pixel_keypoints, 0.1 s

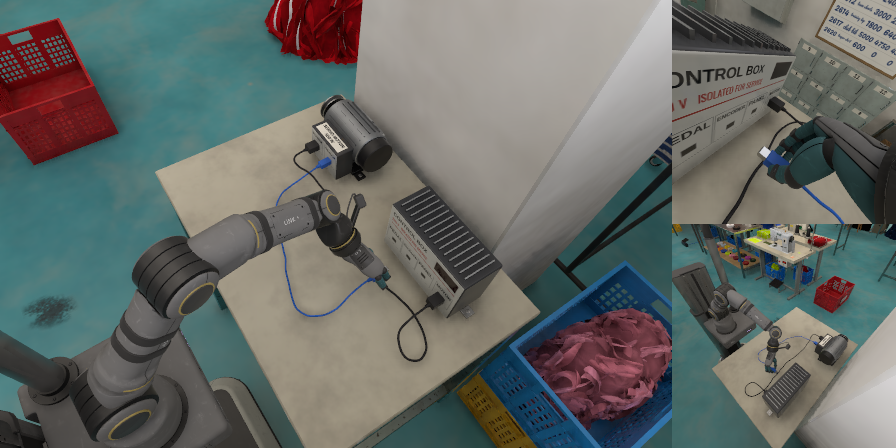R 87 104 970, 23 36 90, 61 67 -42, 12, tips 13 27 104, 18 52 105, 3 52 105. Base. Camera 925, 3 -54 -84

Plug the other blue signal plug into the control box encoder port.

R530547500537567497543577503t502514495i500489497m501497499 B500500500
